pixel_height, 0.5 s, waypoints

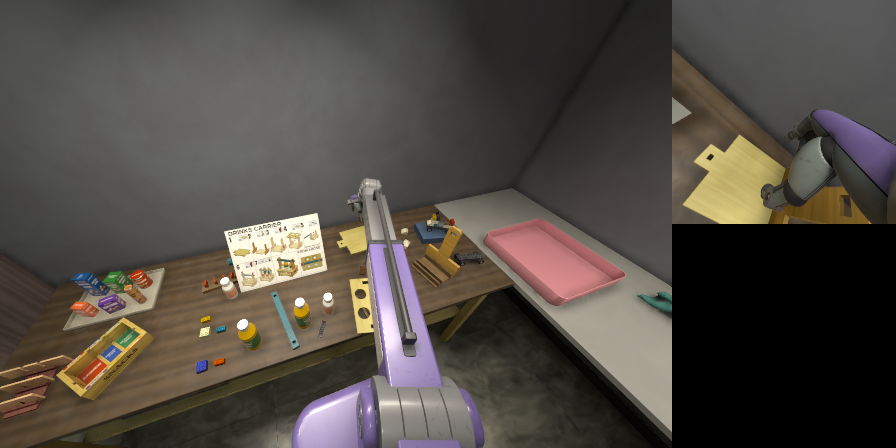R 100 693 835, 8 100 -4, -34 6 94, 42, tips 15 6 122, 15 89 122, 6 36 86, -9 31 78, -18 32 70. Base. Camera 897, 0 67 74, 100 0 0

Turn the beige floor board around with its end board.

R339238065513496487501t500500500i500500500m500500500r500499499l500500501 B500500500
